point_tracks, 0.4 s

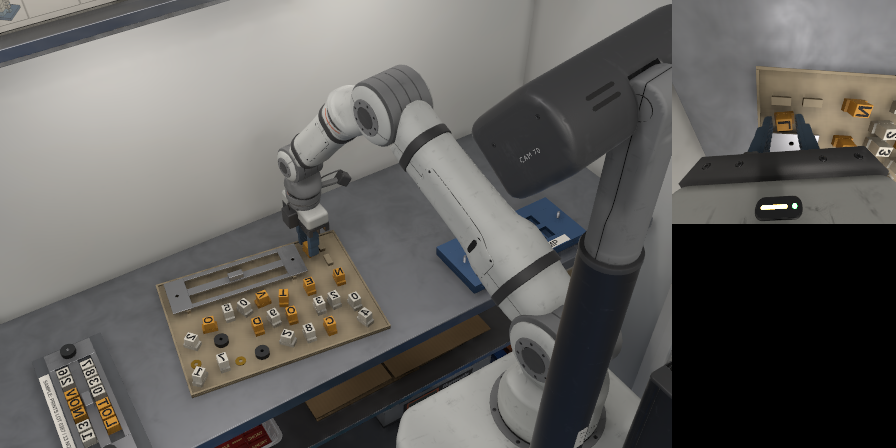R -57 42 1610, 4 73 68, 51 57 -64, 32. Base. Camera 1159, -4 -73 -68
0: (303.3, 199.9, 1.528)
1: (301.4, 235.9, 1.627)
2: (313.7, 250.7, 1.593)
base: (0.000, 0.000, 0.000)

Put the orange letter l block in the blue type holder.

0: (303.3, 199.9, 1.528)
1: (305.1, 240.4, 1.617)
2: (309.8, 246.1, 1.604)
